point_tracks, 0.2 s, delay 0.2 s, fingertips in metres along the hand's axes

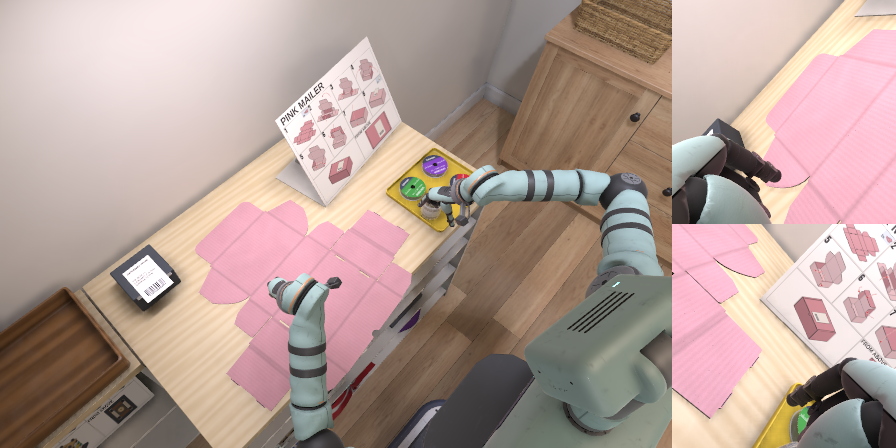R 257 -27 1214, 5 57 82, -74 -53 41, 60, tips 13 -11 103, 13 88 104, 5 37 63. L -111 175 1049, 4 56 83, 74 53 -40, 60, tips 13 11 103, 13 -88 104, 6 -36 63. Base. Camera 1131, -2 -54 -84
0: (440.7, 182.9, 1.116)
1: (447.6, 220.7, 1.198)
2: (421.8, 204.6, 1.231)
3 thumb: (0.013, -0.011, 0.103)
4 index: (0.013, 0.088, 0.104)
5 middle: (0.005, 0.037, 0.063)
10: (277.5, 276.1, 0.950)
11: (298.1, 312.1, 1.033)
12: (272.9, 290.6, 1.065)
13 thumb: (0.013, 0.011, 0.103)
14 index: (0.013, -0.088, 0.104)
15 middle: (0.006, -0.036, 0.063)
base: (0.000, 0.000, 0.000)

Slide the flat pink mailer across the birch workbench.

0: (397.8, 190.0, 1.149)
1: (408.9, 226.2, 1.230)
2: (384.0, 211.7, 1.263)
3 thumb: (0.013, -0.010, 0.103)
4 index: (0.014, 0.089, 0.104)
5 middle: (0.005, 0.036, 0.062)
10: (258.9, 300.0, 0.979)
11: (282.6, 333.4, 1.060)
12: (257.7, 313.3, 1.093)
13 thumb: (0.013, 0.010, 0.103)
14 index: (0.014, -0.089, 0.104)
